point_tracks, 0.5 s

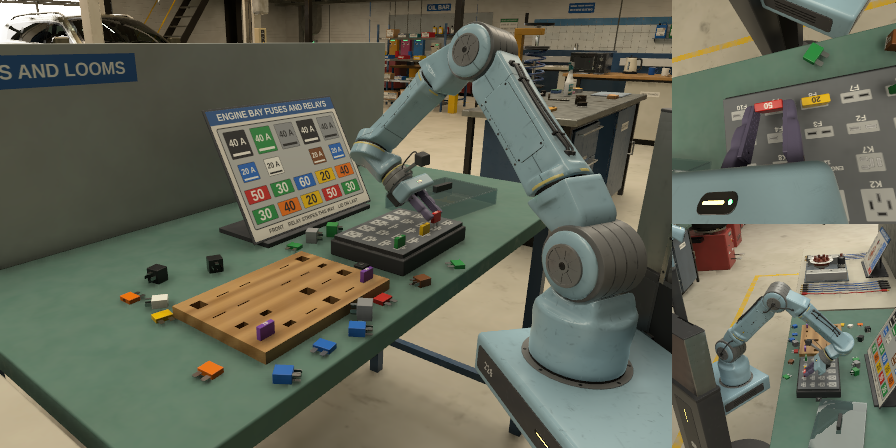R 198 -21 1144, 61 75 -26, -63 26 -74, 28. Base. Camera 429, 0 -95 -33
0: (391.7, 172.5, 1.176)
1: (433.1, 210.5, 1.162)
2: (421.8, 215.9, 1.127)
base: (0.000, 0.000, 0.000)

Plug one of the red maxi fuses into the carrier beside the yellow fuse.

0: (391.7, 178.5, 1.180)
1: (431.9, 216.9, 1.163)
2: (422.8, 221.5, 1.134)
